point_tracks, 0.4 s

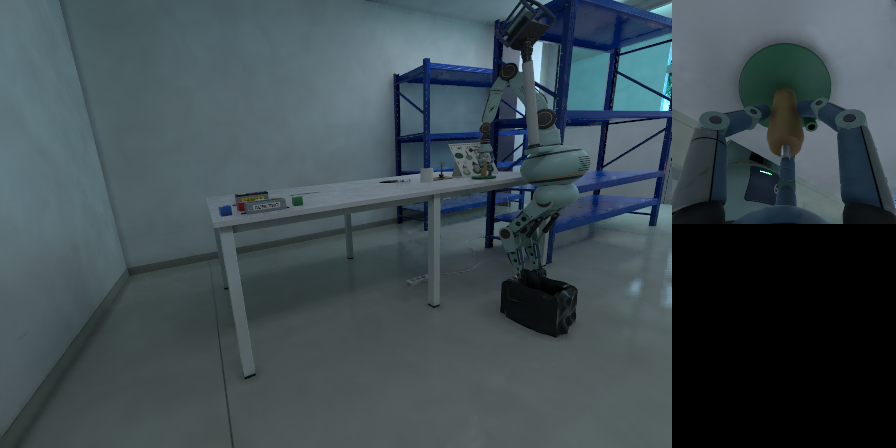R 1046 -410 1975, 8 97 21, 78 -19 59, 37, tips 0 -26 145, 26 10 146, -18 17 146. Base. Camera 947, -7 -97 -22
0: (483.8, 147.3, 1.949)
1: (481.4, 165.1, 1.958)
2: (485.2, 164.6, 1.991)
3: (0.000, -0.026, 0.145)
4: (0.026, 0.010, 0.146)
5: (-0.018, 0.017, 0.146)
base: (0.000, 0.000, 0.000)

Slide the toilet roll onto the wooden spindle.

0: (483.9, 146.0, 1.947)
1: (481.3, 163.8, 1.955)
2: (485.3, 163.3, 1.991)
3: (0.000, -0.028, 0.146)
4: (0.025, 0.013, 0.147)
5: (-0.024, 0.016, 0.147)
